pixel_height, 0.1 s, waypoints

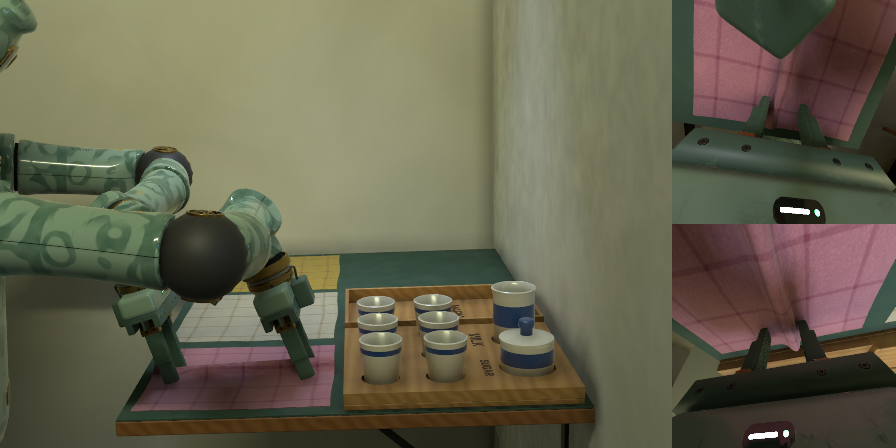R -58 452 1227, 33 94 -1, 2 0 100, 40. L -239 452 1228, 27 96 -1, -3 0 -100, 40. Base. Camera 467, -1 21 98, 100 4 0

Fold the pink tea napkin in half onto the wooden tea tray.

R306364012500499500499 L173369012501499501499 B500500501
